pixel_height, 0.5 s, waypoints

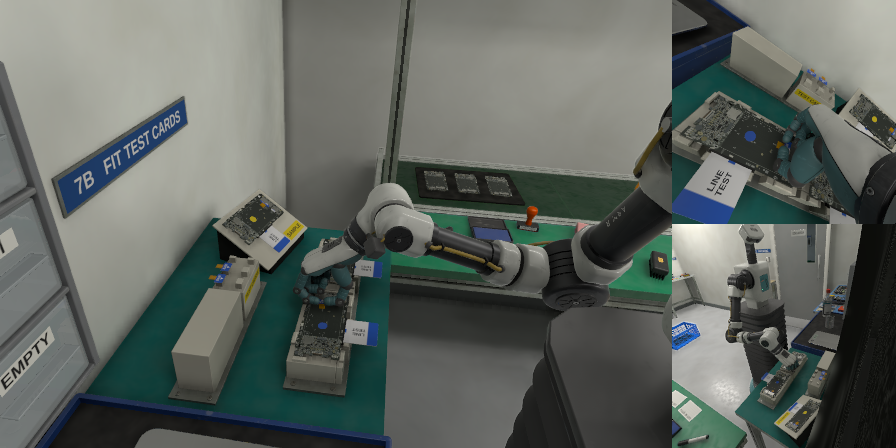R -6 549 626, -2 99 -14, -99 0 13, 0, tips 18 35 104, 19 56 106, 6 44 72, -9 41 64, -21 39 58. Base. Camera 594, 2 51 86, 100 -4 0

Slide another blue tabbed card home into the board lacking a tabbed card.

R320303045500500500504t500498502i499504502m500500503r499500503l500500502 B500500500
